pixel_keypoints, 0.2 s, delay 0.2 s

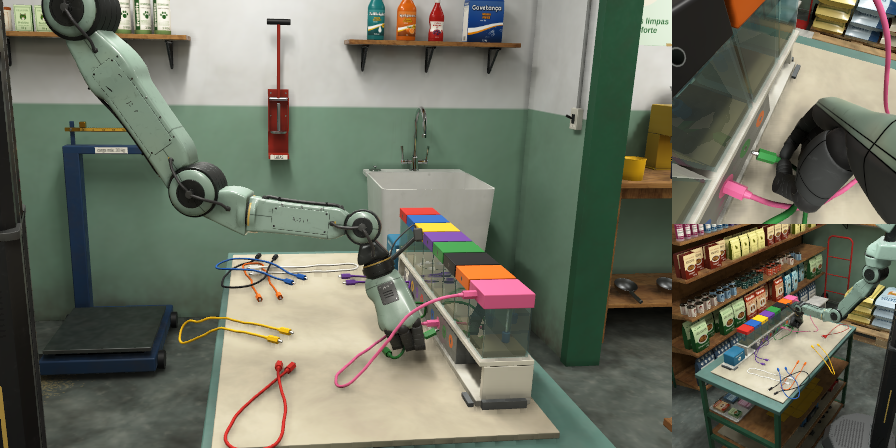R 167 239 1358, 35 73 58, 12 58 -80, 0, tips 22 46 130, 25 64 132, 9 53 81, -13 50 72. Base. Camera 595, 2 -97 -24

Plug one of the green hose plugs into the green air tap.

R569618500t502514492i503487492m500500498r500500498 B500500500
